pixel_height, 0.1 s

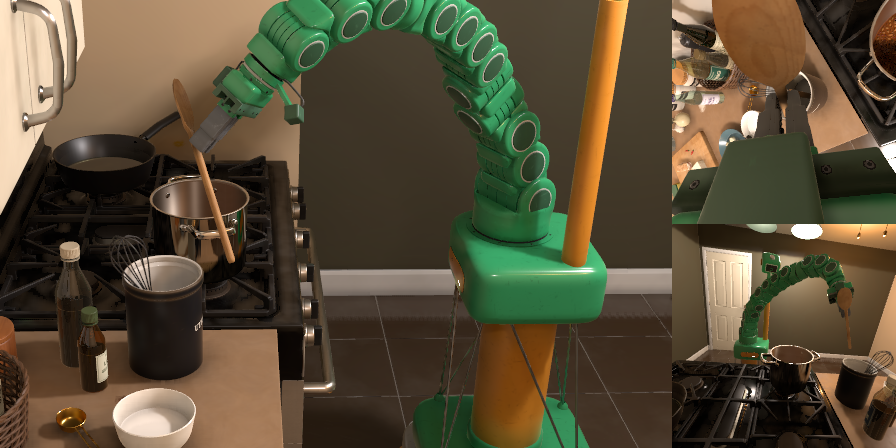R -183 574 1487, -63 76 -15, 26 39 89, 9. Camera 926, 2 43 90, 100 -4 0

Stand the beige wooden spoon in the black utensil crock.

R181129369510494514491
